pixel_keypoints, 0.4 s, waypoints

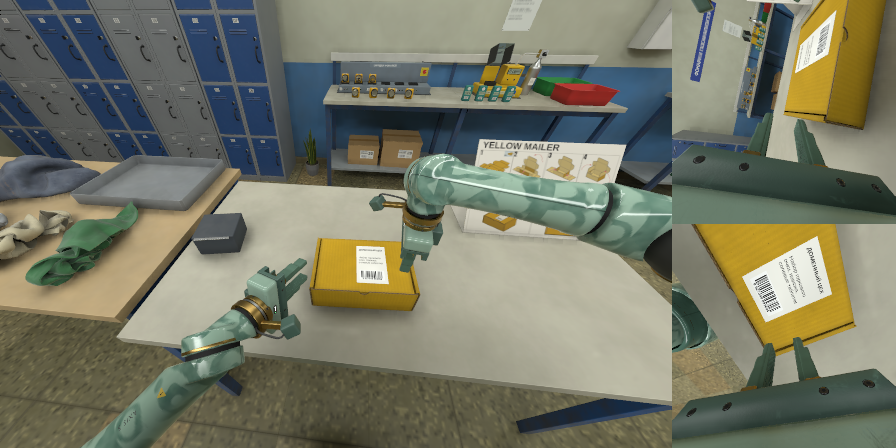R 156 82 504, -1 74 67, 24 -65 72, 26. L -78 104 489, 48 -39 79, -3 89 45, 31. Base. Head 5 43. Camera 1324, 0 -74 -68

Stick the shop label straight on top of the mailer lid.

R633478455613558450609527474 L423625500 B500500500
